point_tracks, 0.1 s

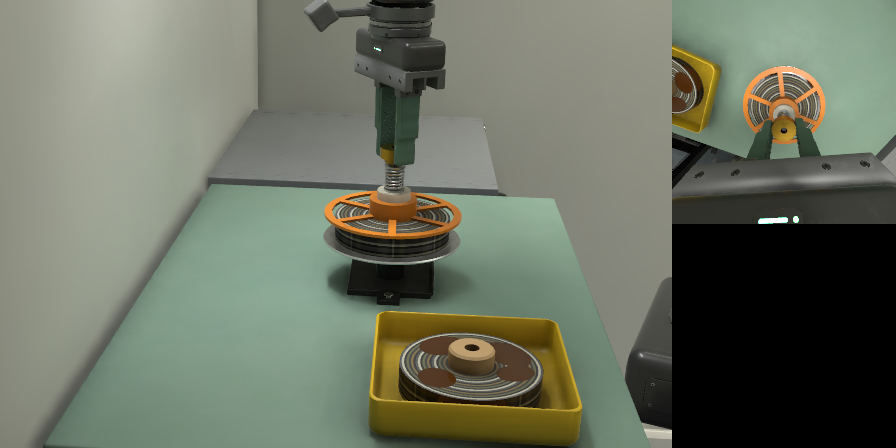R 63 -80 1059, -2 94 34, -43 -31 85, 29. Camera 441, 2 -94 -34
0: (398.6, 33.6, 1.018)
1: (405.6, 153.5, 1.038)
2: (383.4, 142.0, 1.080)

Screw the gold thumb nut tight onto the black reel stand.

0: (398.2, 33.9, 1.018)
1: (408.8, 155.8, 1.032)
2: (379.6, 140.7, 1.086)
